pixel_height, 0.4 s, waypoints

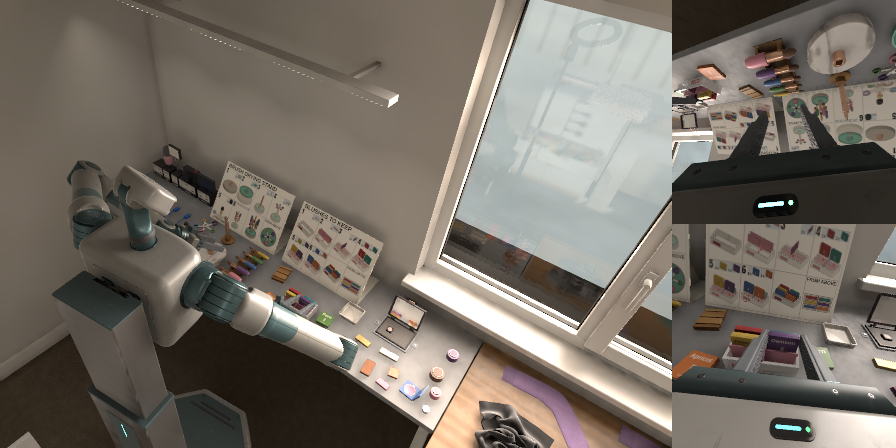R 6 1483 1210, 51 38 77, 84 0 -55, 57. L -373 1376 1399, 63 64 43, -65 14 75, 60. Base. Camera 1560, 6 65 75, 100 -9 0

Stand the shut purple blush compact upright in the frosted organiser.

R303304062500500500490 L216244184 B500500500
